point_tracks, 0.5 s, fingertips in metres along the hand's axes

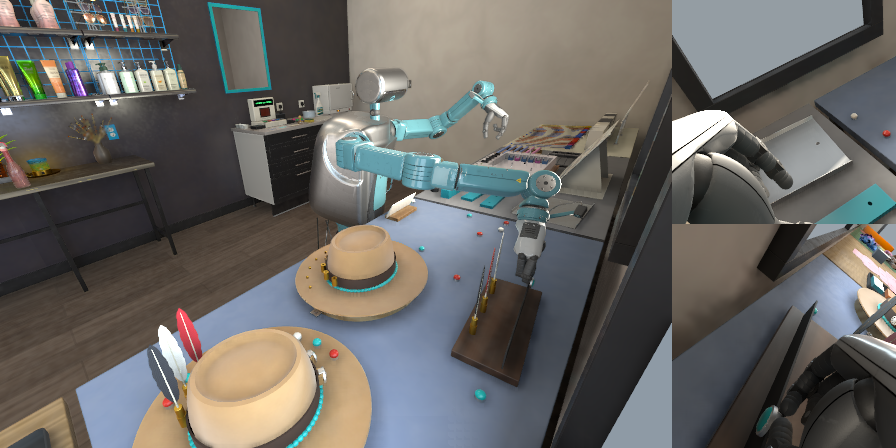R 456 131 717, 14 92 37, -67 37 -65, 0, tips 18 39 106, 18 59 107, 6 43 69. L 662 -375 1281, -22 96 18, -67 -29 68, 20, tips 15 -22 124, 16 -71 125, 7 -44 74. Base. Camera 1320, -6 -90 -44
0: (532.2, 232.6, 0.672)
1: (528.1, 276.3, 0.723)
2: (526.0, 280.4, 0.710)
3 thumb: (0.018, 0.039, 0.106)
4 index: (0.018, 0.059, 0.107)
5 middle: (0.006, 0.043, 0.069)
10: (500.2, 105.4, 1.259)
11: (486.3, 134.1, 1.294)
12: (496.1, 135.0, 1.267)
13 thumb: (0.015, -0.022, 0.124)
14 index: (0.016, -0.071, 0.125)
15 middle: (0.007, -0.044, 0.074)
base: (0.000, 0.000, 0.000)

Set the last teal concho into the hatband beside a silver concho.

0: (533.1, 214.6, 0.677)
1: (528.6, 258.8, 0.730)
2: (527.5, 262.9, 0.716)
3 thumb: (0.019, 0.044, 0.104)
4 index: (0.019, 0.054, 0.105)
5 middle: (0.006, 0.044, 0.064)
10: (500.4, 109.2, 1.210)
11: (489.3, 139.2, 1.276)
12: (496.6, 140.7, 1.241)
13 thumb: (0.015, -0.023, 0.124)
14 index: (0.015, -0.071, 0.125)
15 middle: (0.007, -0.044, 0.075)
